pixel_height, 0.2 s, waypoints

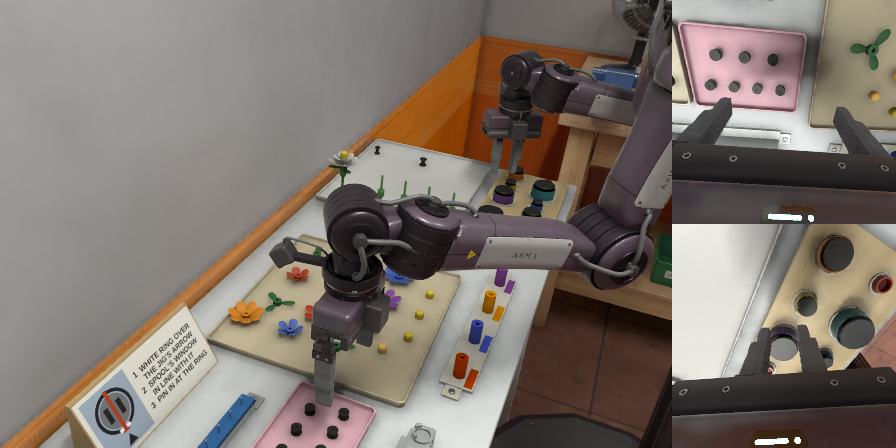R 380 584 1254, 0 100 0, 99 0 10, 28. L 38 571 621, 0 100 0, 43 0 90, 110. Base. Camera 662, 2 51 86, 100 -5 0

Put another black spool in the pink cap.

R466152076501504500500 L345363091500500500500 B500501500
